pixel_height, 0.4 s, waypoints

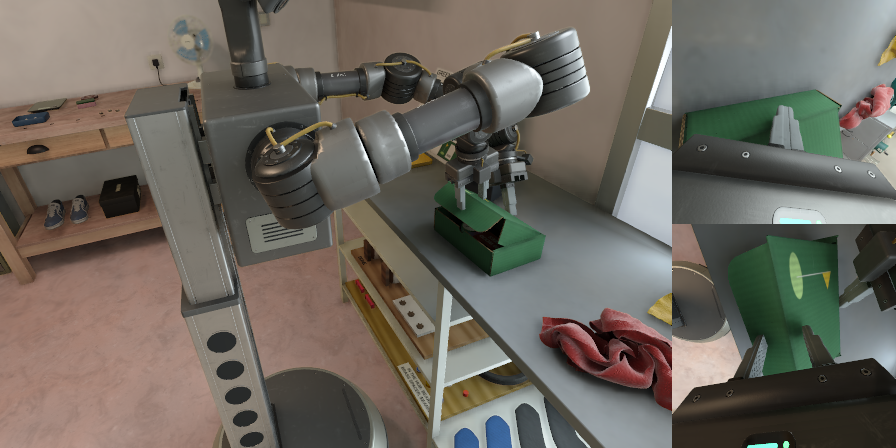R 288 504 886, 14 98 17, 90 -20 38, 51. L 415 585 952, 7 84 -54, 22 -54 -81, 0. Base. Camera 654, -4 53 85, 100 7 0

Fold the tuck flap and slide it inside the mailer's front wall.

R476203130504500491499 L510210068500500500500 B500500500
